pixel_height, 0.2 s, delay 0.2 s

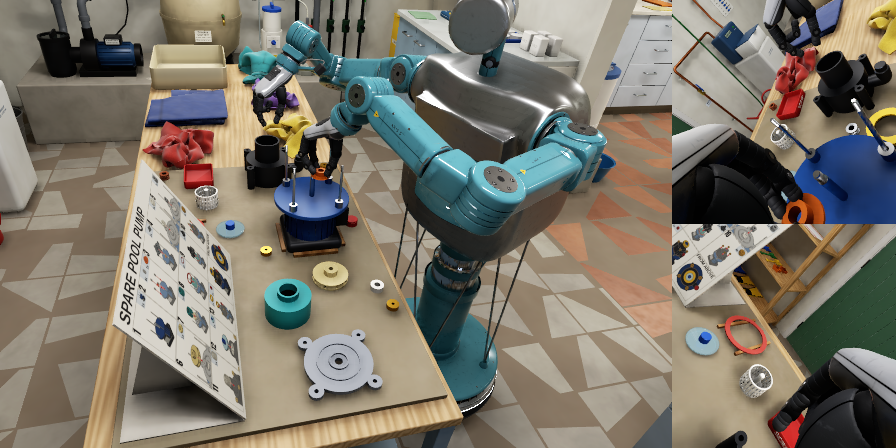R -137 521 1155, 0 100 1, -84 1 -55, 10, tips 15 29 124, 16 65 125, 6 43 74. L 5 503 883, 1 100 0, 85 -1 -52, 16, tips 16 -31 124, 24 -63 125, 6 -61 125. Base. Camera 735, 4 59 81, 100 -7 0

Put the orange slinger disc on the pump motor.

R269119214500500500499t500500500i500500500m500500500 L312158231500500501485t500492497i499504499m500505498 B500500500
